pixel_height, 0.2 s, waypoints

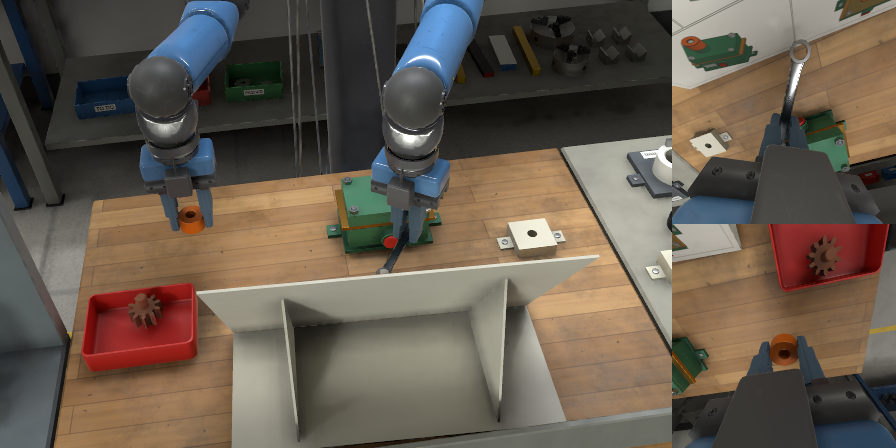R -239 733 775, 0 100 0, -99 0 -13, 37. L 72 746 751, -1 100 0, -91 -1 42, 13. Base. Camera 839, -3 70 72, 100 4 0

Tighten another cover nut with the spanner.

R190216107500500500490 L402221108500497500487 B500500500
